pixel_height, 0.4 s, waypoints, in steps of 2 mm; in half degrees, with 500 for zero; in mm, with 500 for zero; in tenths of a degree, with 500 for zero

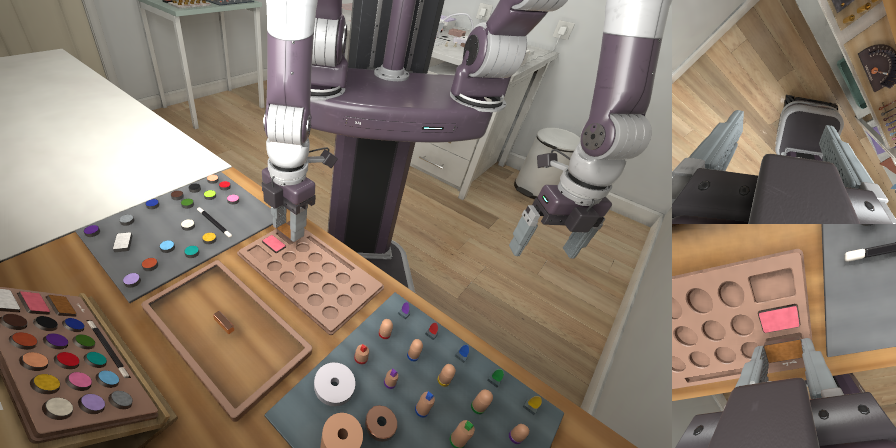R -56 489 552, 0 100 2, -73 -1 68, 43. L 416 440 481, 0 100 0, -100 0 -2, 94. Base. Camera 1265, 5 65 76, 100 -8 0

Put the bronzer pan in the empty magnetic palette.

R287231381500500500490 L543246413 B500500500
